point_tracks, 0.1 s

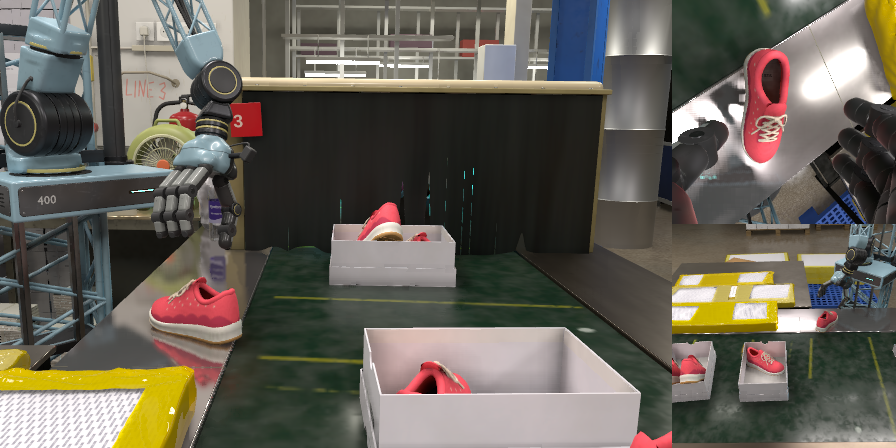R -243 13 1117, -6 98 -19, -52 -19 -83, 104, tips 0 -65 176, 30 63 178, 0 63 178, -30 63 178. Camera 406, 1 -98 -19
0: (207.0, 166.5, 1.140)
1: (223.4, 236.5, 1.169)
2: (175.1, 223.9, 1.065)
3: (0.000, -0.065, 0.176)
4: (0.030, 0.063, 0.178)
5: (0.000, 0.063, 0.178)
6: (-0.030, 0.063, 0.178)

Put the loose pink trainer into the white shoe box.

0: (207.0, 169.9, 1.140)
1: (222.6, 239.5, 1.167)
2: (176.2, 227.7, 1.067)
3: (0.000, -0.062, 0.176)
4: (0.030, 0.059, 0.178)
5: (0.000, 0.059, 0.178)
6: (-0.030, 0.059, 0.178)
